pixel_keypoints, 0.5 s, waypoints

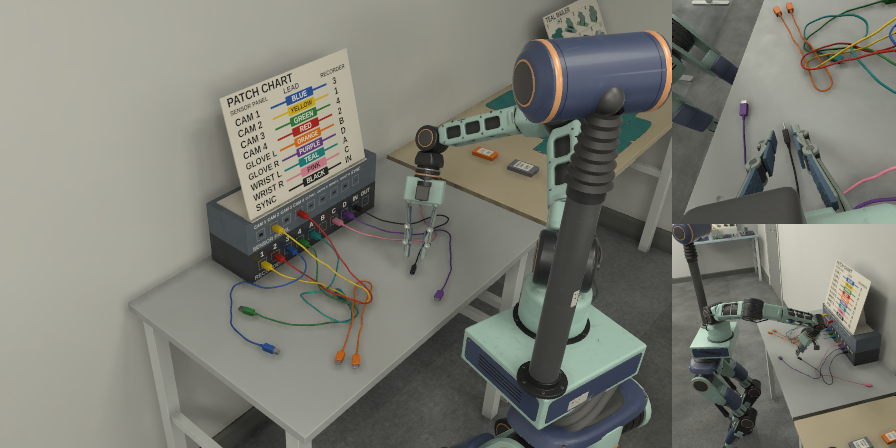R 201 66 1826, -14 99 10, -96 -16 22, 28. Base. Camera 1149, 0 -82 -57

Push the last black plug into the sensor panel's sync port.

R584486512586558512568553512 B500500500
